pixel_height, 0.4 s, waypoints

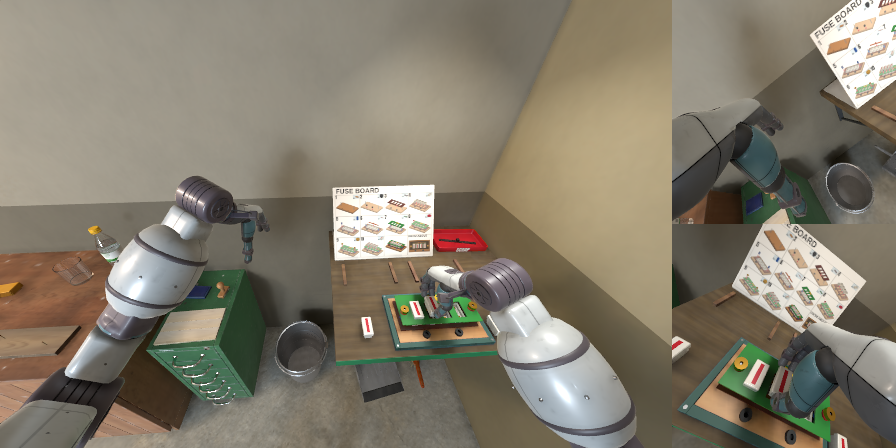R 288 586 389, 0 100 -2, -6 2 100, 49, tips 22 23 153, 33 92 155, 9 92 154. L -251 473 531, 0 100 0, -8 0 -100, 119, tips 21 13 152, 30 -130 154, 6 -130 154. Base. Camera 683, 0 61 80, 100 0 0

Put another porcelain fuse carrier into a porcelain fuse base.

R430305076500500500485t503535491i498481496m499481494 L256240210 B500500500
